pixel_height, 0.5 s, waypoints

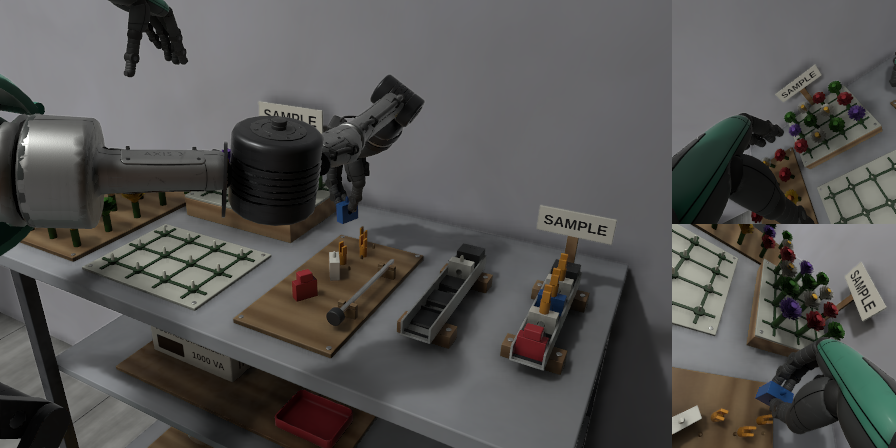R 16 414 957, 1 100 0, -61 1 79, 11, tips 15 33 124, 24 59 125, 6 60 125, -10 40 62, -21 39 56. L -292 179 986, 0 100 0, -45 0 -89, 96, tips 15 12 123, 21 -106 124, 4 -106 125, -13 -107 122, -28 -104 102. Base. Camera 514, 0 43 90, 100 1 0

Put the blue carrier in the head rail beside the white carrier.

R397219109501571492489t501514496i499492498m500495498r500500495l500501496 L155062335500500500500 B500500500
